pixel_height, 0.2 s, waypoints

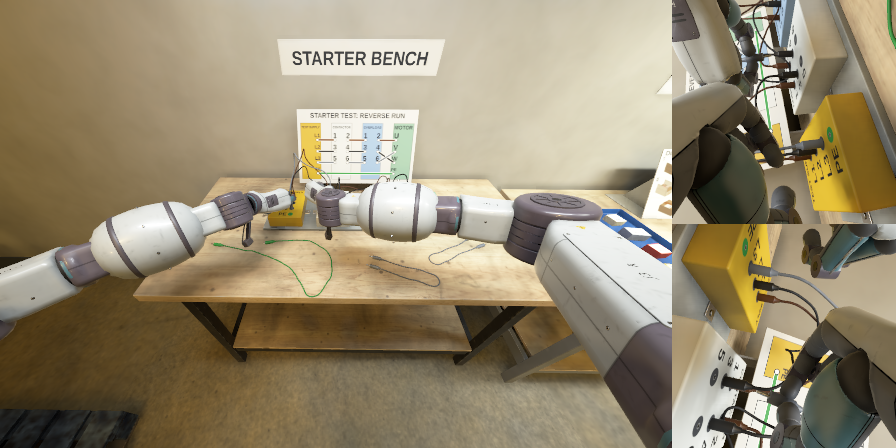R -23 480 696, 42 42 80, -87 -7 50, 0, tips 23 44 133, 27 69 136, 9 56 78. L -220 493 652, -31 53 79, -91 7 -40, 11, tips 24 -36 133, 26 -80 135, 9 -54 92. Base. Head 0 43. Camera 622, 0 68 73, 100 0 0

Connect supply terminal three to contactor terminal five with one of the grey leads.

R329192126502504499500t502511495i502488494m500500500 L274200129500500500499t499501500i499499500m500500500 B500500500 E501500
